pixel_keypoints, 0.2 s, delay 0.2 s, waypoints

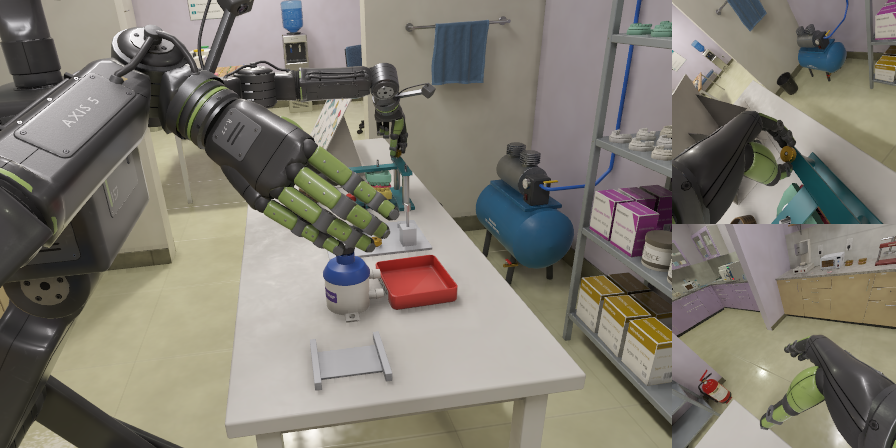R 18 -28 474, 74 45 50, 36 36 -86, 96, tips 15 -12 123, 21 106 124, 4 106 125, -13 107 122, -28 104 102. L 160 -195 1330, 6 91 42, -22 42 -88, 20, tips 8 -29 124, 30 -61 125, 13 -68 125, -9 -42 62, -21 -41 56. Base. Camera 497, -6 -91 -41

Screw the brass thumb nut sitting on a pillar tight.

R413352499496429500546486499t500500500i500500500r500500500 L559321500558393497560384503t515502500i489491500m487504500r500500500l501500499 B500500500
